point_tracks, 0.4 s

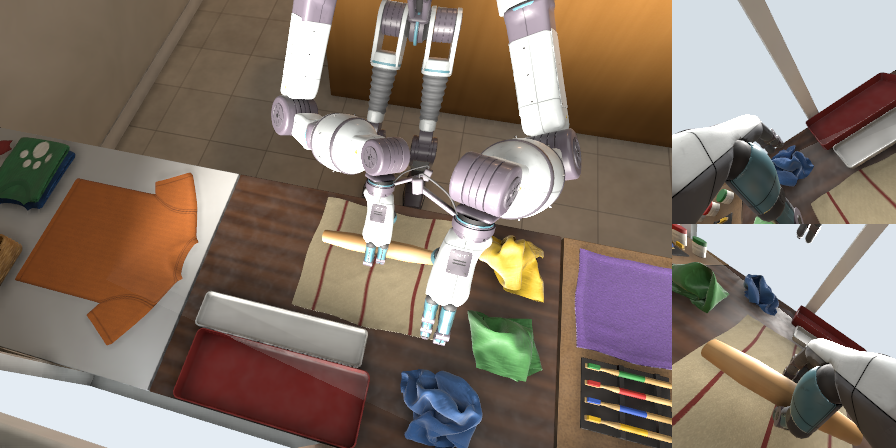R 113 53 1078, 6 44 90, -27 87 -41, 36, tips 22 37 152, 30 93 154, 6 94 154. L 189 134 789, 7 45 89, 26 -87 41, 119, tips 22 14 152, 30 -130 154, 6 -130 154. Base. Camera 1812, -7 -45 -89
0: (380.7, 223.3, 0.970)
1: (381.6, 234.3, 1.089)
2: (376.7, 253.8, 1.066)
3: (0.022, 0.037, 0.152)
4: (0.030, 0.093, 0.154)
5: (0.006, 0.094, 0.154)
10: (446.9, 273.1, 0.682)
11: (441.9, 261.1, 0.818)
12: (429.9, 331.3, 0.761)
13: (0.022, 0.014, 0.152)
14: (0.030, -0.130, 0.154)
15: (0.006, -0.130, 0.154)
base: (0.000, 0.000, 0.000)

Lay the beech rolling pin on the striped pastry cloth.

0: (380.1, 225.8, 0.983)
1: (380.4, 239.0, 1.099)
2: (376.9, 253.1, 1.082)
3: (0.025, 0.061, 0.144)
4: (0.030, 0.073, 0.150)
5: (0.006, 0.086, 0.152)
10: (447.0, 273.0, 0.682)
11: (442.0, 261.0, 0.818)
12: (430.0, 331.2, 0.760)
